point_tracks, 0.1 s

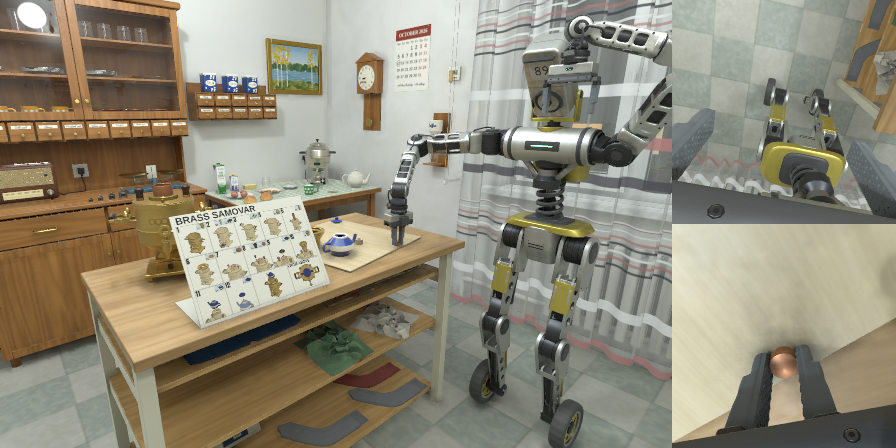R 248 72 1597, 1 96 27, 87 -14 48, 21. L 652 -322 1120, 1 96 27, -62 -20 75, 110. Base. Camera 524, -1 -96 -27
0: (397.7, 211.9, 1.565)
1: (392.5, 241.7, 1.587)
2: (400.7, 240.0, 1.607)
10: (572.8, 63.3, 1.088)
11: (542.9, 109.1, 1.169)
12: (592.0, 108.5, 1.071)
base: (0.000, 0.000, 0.000)

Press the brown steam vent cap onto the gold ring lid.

0: (397.7, 211.8, 1.565)
1: (394.7, 241.2, 1.592)
2: (398.6, 240.4, 1.602)
